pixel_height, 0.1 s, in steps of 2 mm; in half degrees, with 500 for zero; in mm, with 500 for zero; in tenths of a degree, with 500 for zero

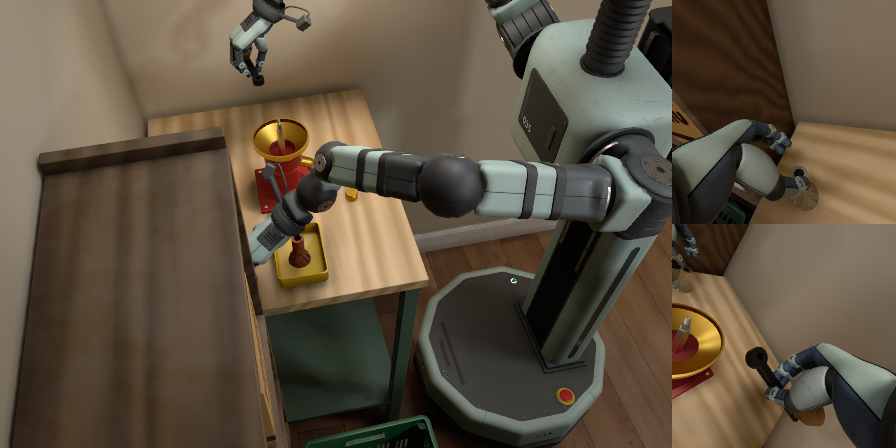R -188 795 1037, 0 100 -1, -92 0 -40, 9, tips 14 28 105, 19 49 106, 6 49 105, -8 36 47. L -193 930 669, -49 82 29, 52 1 85, 42, tips 13 -12 104, 20 -66 105, 5 -67 105, -9 -34 55. Base. Camera 1833, -1 78 62, 100 2 0

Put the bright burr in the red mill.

R251068519500500500491t503522492i498488495m498491496r500500500 L241254446500500500495t500497500i500502500m500501500r500500500 B500500500
